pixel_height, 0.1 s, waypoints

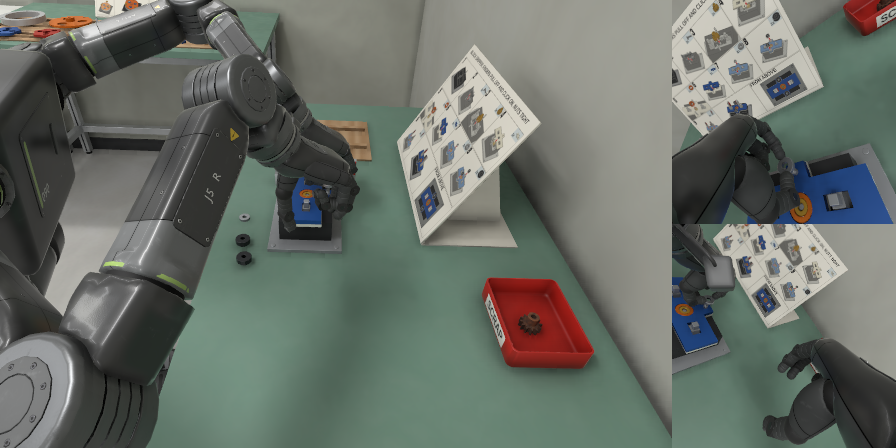R -16 370 489, 0 100 0, 86 0 50, 56, tips 15 12 125, 24 82 125, 6 82 125, -10 40 66, -21 39 59. L 4 470 718, 0 100 0, -97 0 -26, 8, tips 18 -31 106, 18 -62 108, 6 -45 62, -10 -43 56, -22 -42 51. Base. Camera 557, 3 62 79, 100 -4 0

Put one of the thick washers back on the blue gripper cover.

R313214186500500500501t500500500i500500500m500500500r500500500l500500500 L327184087498500501492t500498498i501505498m500501501r500500500l500500500 B500500501
